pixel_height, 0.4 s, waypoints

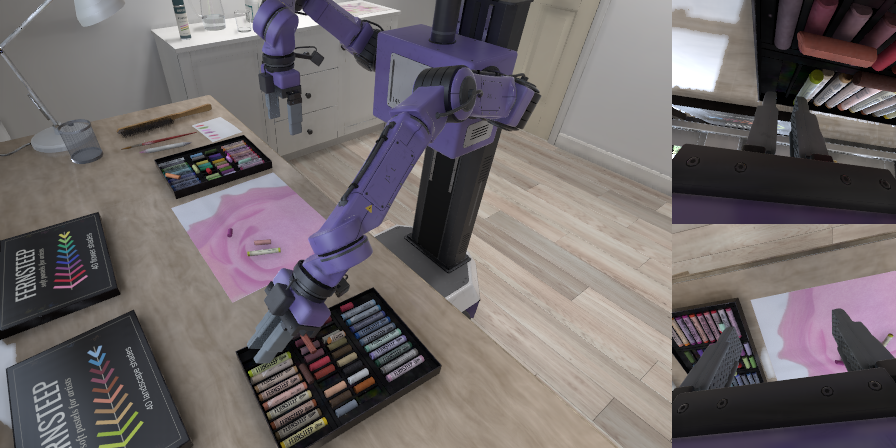R -121 406 874, 0 100 0, 57 0 -82, 94. L -114 539 350, -58 74 -33, 51 2 -86, 18. Camera 581, 0 64 77, 100 0 0

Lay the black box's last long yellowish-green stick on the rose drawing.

R283120175 L261346047500500500501
